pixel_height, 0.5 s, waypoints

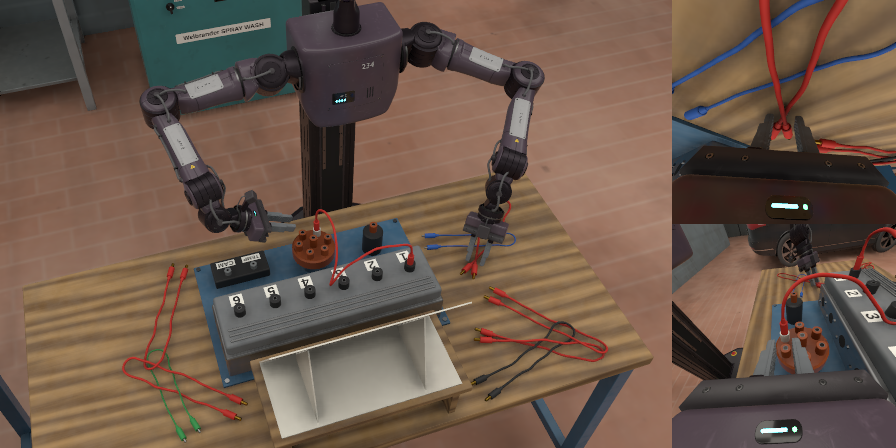R -112 1440 1243, 85 44 28, 31 0 -95, 23. L 400 1581 1238, -21 87 -45, 91 0 -42, 30. Base. Camera 1590, 1 76 65, 100 -1 0

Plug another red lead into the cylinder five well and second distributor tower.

R288222150 L477247072499500501504 B500500500
